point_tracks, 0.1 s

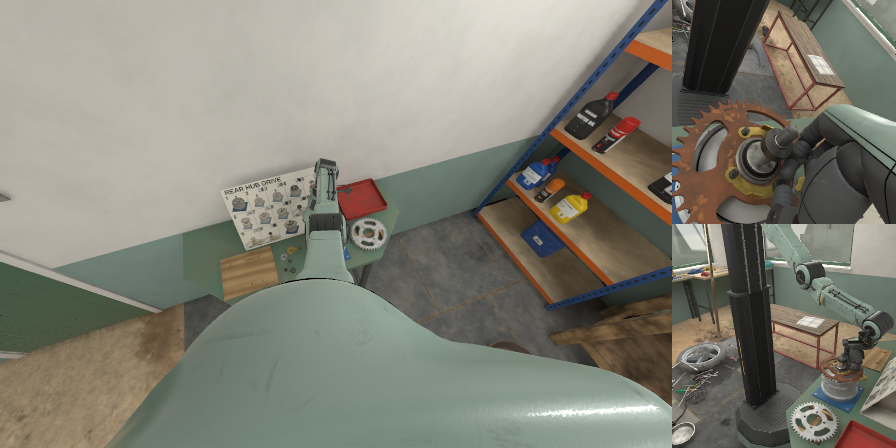R -67 15 999, 4 47 88, -46 79 -40, 0, tips 22 41 129, 25 68 131, 8 53 77, -14 50 68. Base. Head -14 58. Camera 992, 0 -53 -85
0: (316.2, 212.2, 0.893)
1: (320.5, 224.6, 1.003)
2: (318.1, 228.4, 0.995)
3: (0.022, 0.041, 0.129)
4: (0.025, 0.068, 0.131)
5: (0.008, 0.053, 0.077)
6: (-0.014, 0.050, 0.068)
base: (0.000, 0.000, 0.000)
head: (-0.243, 1.006)

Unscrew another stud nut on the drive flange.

0: (315.8, 211.4, 0.890)
1: (320.8, 224.2, 1.000)
2: (317.7, 227.9, 0.992)
3: (0.022, 0.040, 0.129)
4: (0.025, 0.069, 0.131)
5: (0.008, 0.053, 0.078)
6: (-0.014, 0.049, 0.070)
